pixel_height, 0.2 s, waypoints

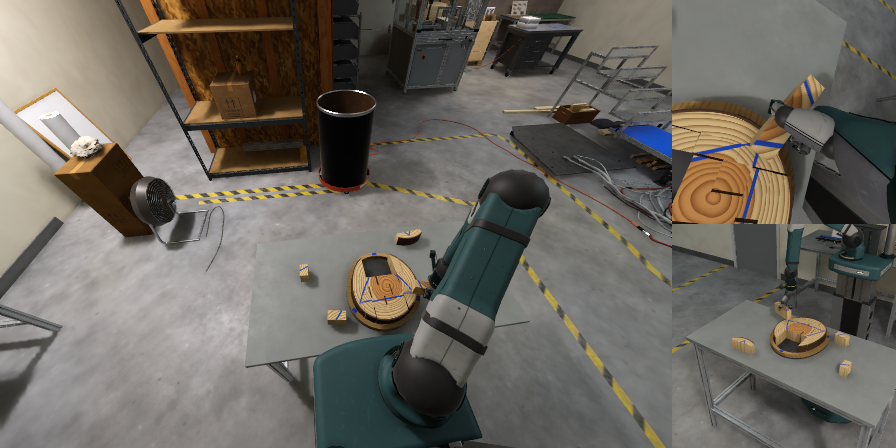R 321 861 382, -58 80 15, 77 60 -20, 0, tips 67 81 80, 22 52 76, 5 52 79. Base. Camera 976, 0 76 65, 100 0 0

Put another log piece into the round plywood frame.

R413292117500410500500t489505498i500501500m500500500 B500500500
